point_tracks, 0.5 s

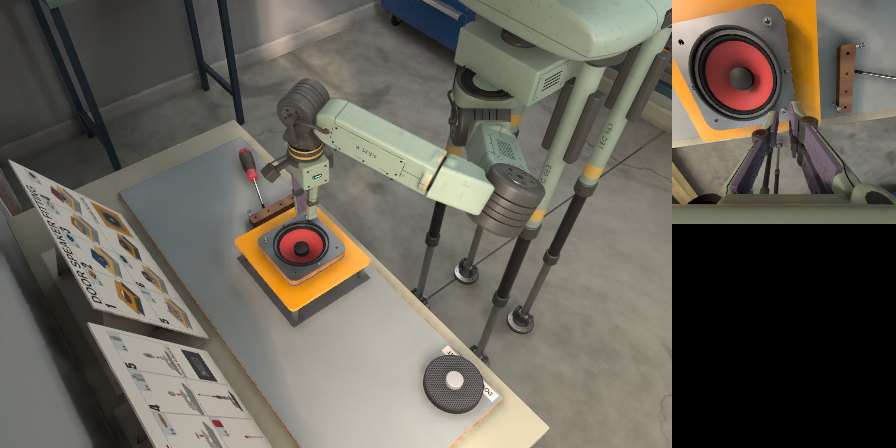R -53 -33 1096, 0 66 75, -47 -67 58, 13. Base. Camera 921, 0 -66 -75
0: (305.7, 161.3, 1.006)
1: (311.8, 211.8, 1.086)
2: (304.4, 200.9, 1.106)
base: (0.000, 0.000, 0.000)

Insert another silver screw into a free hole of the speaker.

0: (298.1, 141.0, 1.033)
1: (302.0, 193.3, 1.111)
2: (299.9, 179.7, 1.136)
